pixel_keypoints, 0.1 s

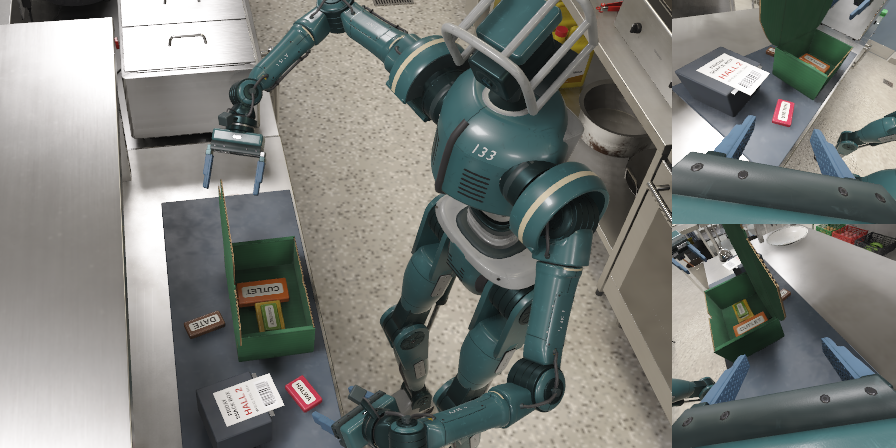R -230 -82 1902, -14 99 -7, -99 -14 6, 100. L 2 334 1597, -56 -11 82, 76 -45 46, 77. Base. Camera 1525, 5 -67 -74

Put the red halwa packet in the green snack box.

R384349503398435499347419502 L527805515511754515471794516 B500500500
